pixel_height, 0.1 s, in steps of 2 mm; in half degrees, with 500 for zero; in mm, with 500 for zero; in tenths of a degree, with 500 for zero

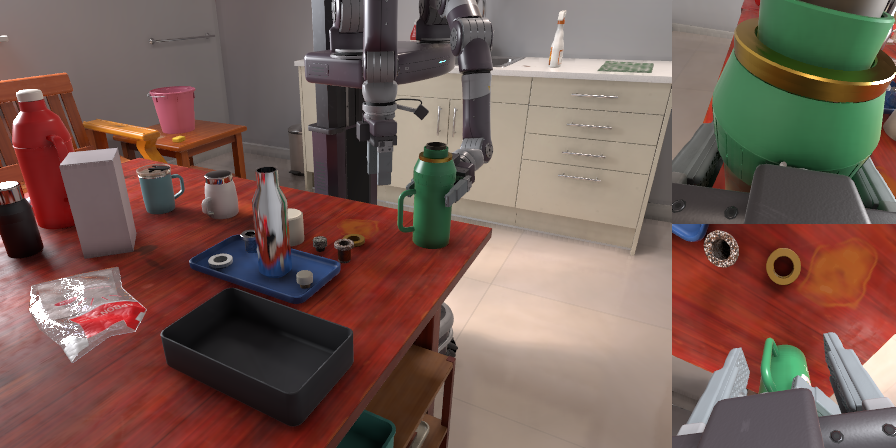R 84 342 1015, 0 100 0, -19 0 98, 69. L 195 390 1005, -63 21 -74, -76 0 65, 87. Base. Camera 1252, -1 41 91, 100 3 0

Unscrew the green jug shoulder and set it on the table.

R393152477501526500500 L429193431500500500486 B500500500
